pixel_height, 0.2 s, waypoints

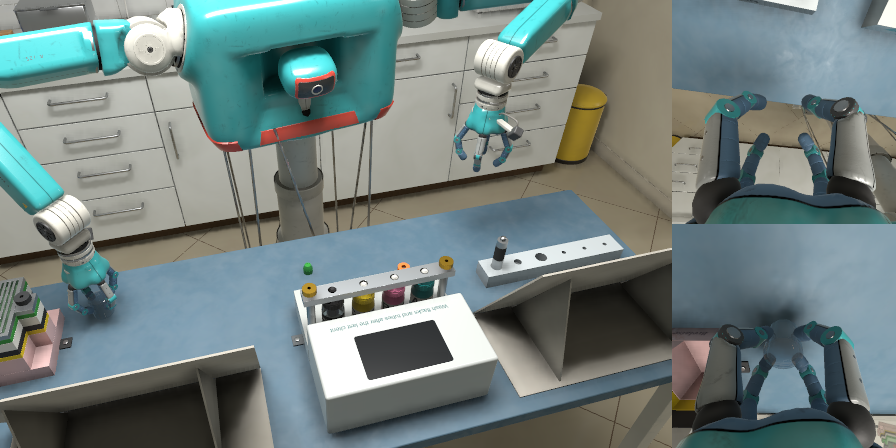R -492 802 709, -1 100 0, 86 1 -51, 33, tips 0 -24 121, 23 0 121, 0 22 121, -23 0 121. L 295 632 947, 0 100 0, -38 0 -93, 55, tips 0 34 123, 34 0 123, 0 -34 123, -34 0 123. Base. Camera 838, -1 65 76, 100 2 0

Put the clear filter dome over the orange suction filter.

R098298041500500500485t500528482i462500471m500464473r538500472 L479157206500500500499t500500500i500500500m500500500r500500500 B500500500
